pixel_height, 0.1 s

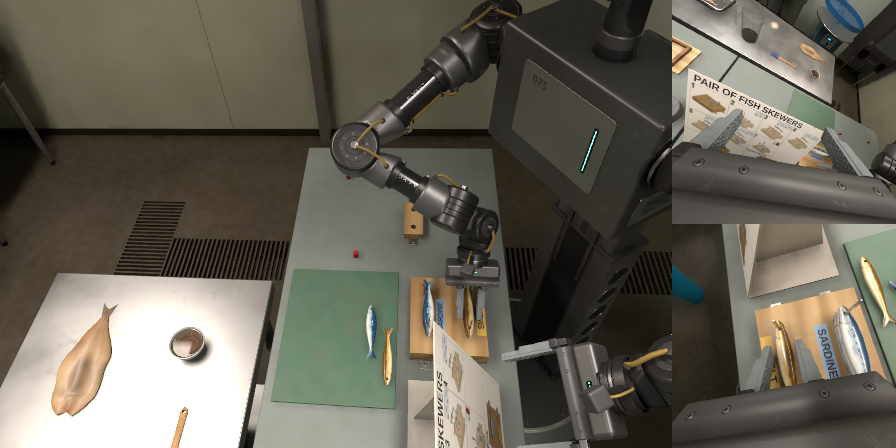R 204 1091 625, -6 84 -54, -99 0 10, 31. L 187 749 289, -75 64 14, -3 -25 97, 110. Base. Camera 1164, -6 77 64, 100 8 0

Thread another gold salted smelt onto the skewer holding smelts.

R468312074500500500503 L519401415 B500500500
